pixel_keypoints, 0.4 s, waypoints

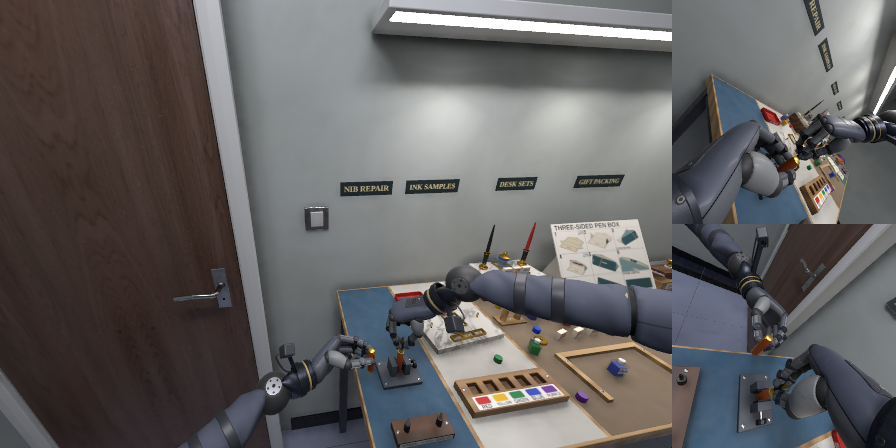R 164 294 571, 0 93 36, -91 -14 38, 2, tips 16 36 124, 24 53 125, 6 54 126, -10 42 56, -22 41 51. L 77 311 547, 99 9 -9, -11 36 -93, 12, tips 15 -32 124, 20 -59 125, 4 -59 125, -13 -58 121, -27 -55 109. Base. Camera 593, 0 -93 -36

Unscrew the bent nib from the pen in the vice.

R570617499567674509562675487t499516494i497491496m499489495r500500500l501499501 L482683500531698511531688491t501489497i500508497m500503499r500501499l500500500 B500500500
